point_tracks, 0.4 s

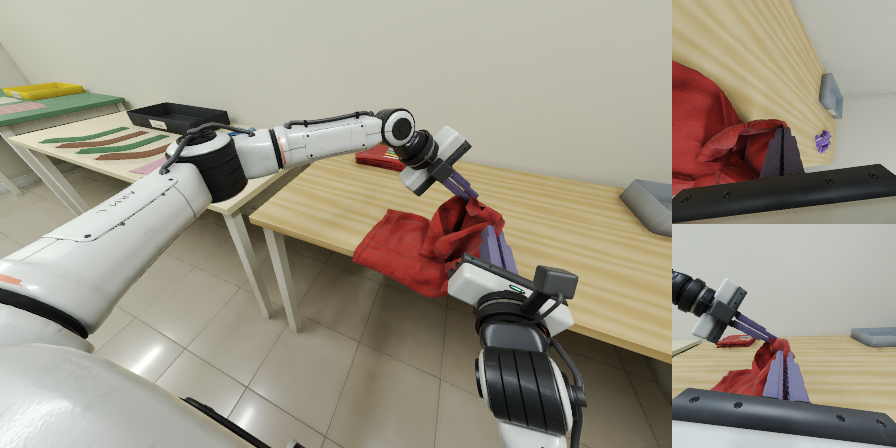R 283 21 413, 41 -52 75, 89 41 -20, 4. L 304 -67 520, 80 39 46, 59 -67 -45, 2. Base. Head 24 40. Camera 448, 0 -76 -64
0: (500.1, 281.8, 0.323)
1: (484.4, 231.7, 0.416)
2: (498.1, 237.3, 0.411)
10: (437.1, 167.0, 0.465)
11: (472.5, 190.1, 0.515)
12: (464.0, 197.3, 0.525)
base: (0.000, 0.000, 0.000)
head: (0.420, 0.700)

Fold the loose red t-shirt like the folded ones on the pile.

0: (512.6, 287.2, 0.319)
1: (495.3, 235.5, 0.411)
2: (506.5, 241.2, 0.408)
10: (464.5, 164.9, 0.443)
11: (495.5, 189.4, 0.499)
12: (485.8, 194.3, 0.512)
